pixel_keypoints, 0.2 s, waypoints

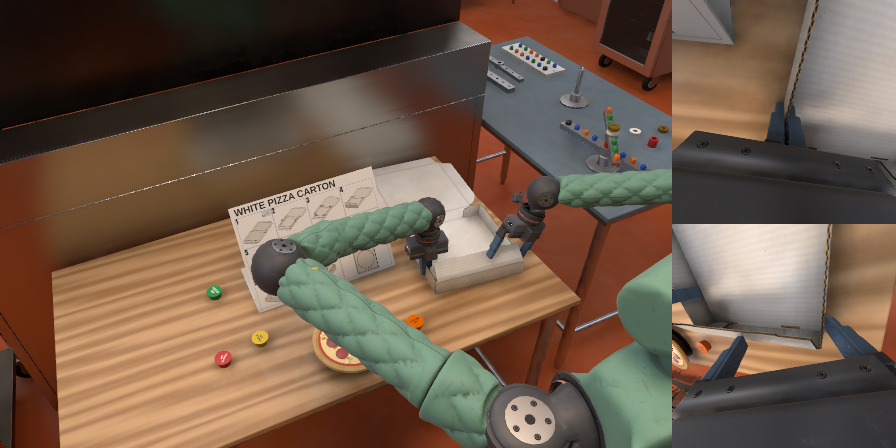R 479 82 1596, -30 78 54, 88 1 48, 110. L 255 131 1630, 6 76 65, 97 -21 15, 2. Base. Camera 2023, -6 -75 -65

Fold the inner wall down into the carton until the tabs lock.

R681492506647545513681538506 L589521501590567500586569501 B500500500
